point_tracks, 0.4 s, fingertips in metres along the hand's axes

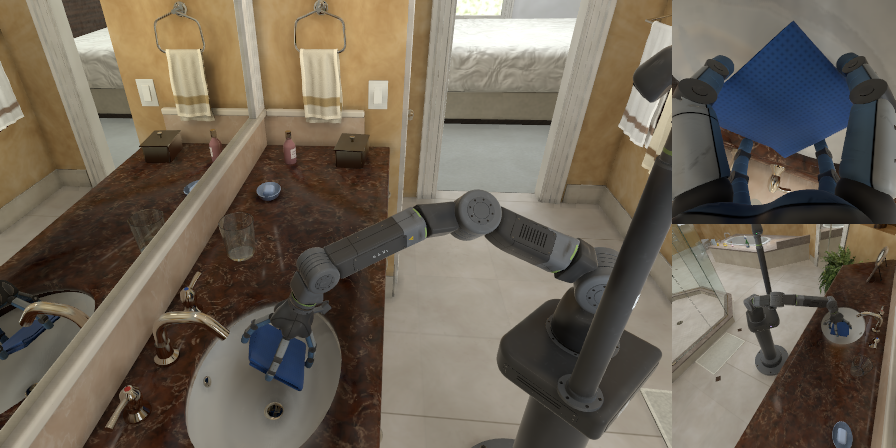R -138 295 1053, -40 79 47, -9 47 -88, 136, tips 0 -78 148, 81 0 147, 0 74 149, -77 -1 148. Camera 1684, -3 -84 -54
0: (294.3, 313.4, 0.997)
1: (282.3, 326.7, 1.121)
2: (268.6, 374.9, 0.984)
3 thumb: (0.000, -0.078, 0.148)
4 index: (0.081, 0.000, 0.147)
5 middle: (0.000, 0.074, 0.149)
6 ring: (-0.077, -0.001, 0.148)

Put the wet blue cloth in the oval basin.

0: (286.9, 345.2, 0.995)
1: (274.9, 357.4, 1.112)
2: (261.8, 404.0, 0.990)
3 thumb: (0.001, -0.071, 0.150)
4 index: (0.071, -0.001, 0.150)
5 middle: (0.000, 0.064, 0.150)
6 ring: (-0.068, -0.001, 0.150)
